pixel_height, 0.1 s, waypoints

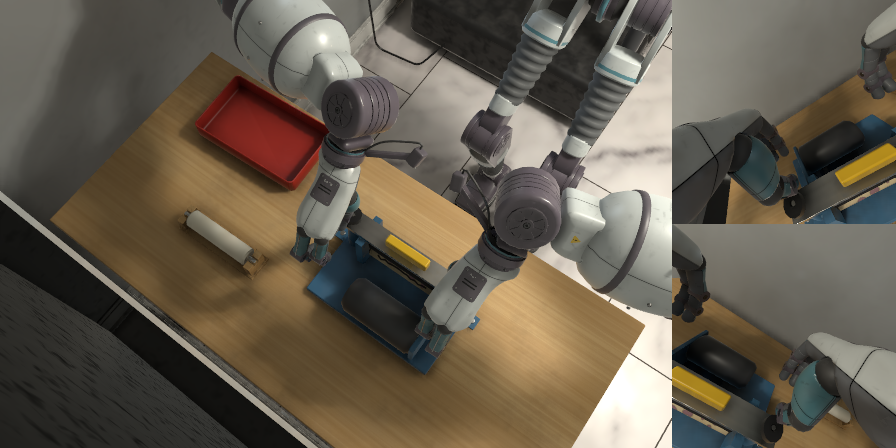R -71 1007 397, 0 100 0, -61 0 -79, 38, tips 16 32 152, 30 90 155, 6 90 154. L 105 1005 264, 0 100 1, 60 -1 80, 37, tips 28 -33 152, 30 -90 155, 6 -91 154. Base. Camera 1142, -6 92 38, 100 7 0

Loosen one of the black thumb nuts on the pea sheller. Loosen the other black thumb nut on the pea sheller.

R344236135499501500504t508495502i500500500m500500500 L460313137499500500505t491506501i500500500m500500500 B500500501
